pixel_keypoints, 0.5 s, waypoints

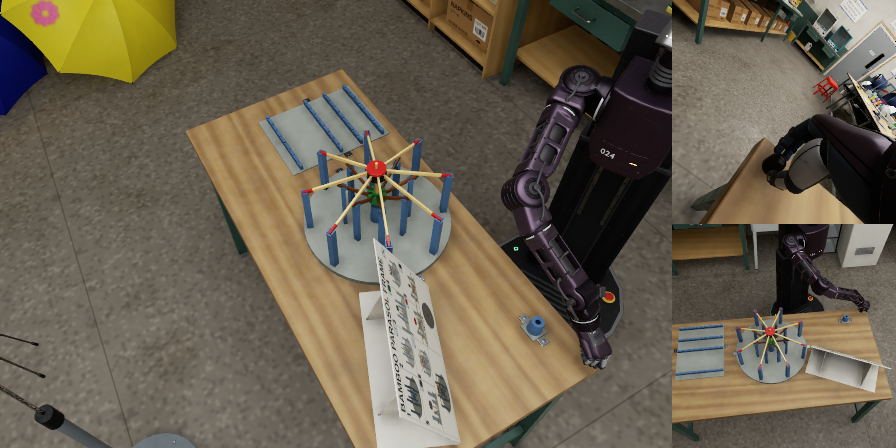R 627 326 1328, 6 59 81, 48 70 -54, 20, tips 13 21 105, 20 54 106, 5 53 105, -9 34 56, -18 33 50. Base. Camera 1310, -6 -58 -81

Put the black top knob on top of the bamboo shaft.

R768664500747689497754700504t501511498i499494498m500497498r500500497l500500499 B500500500
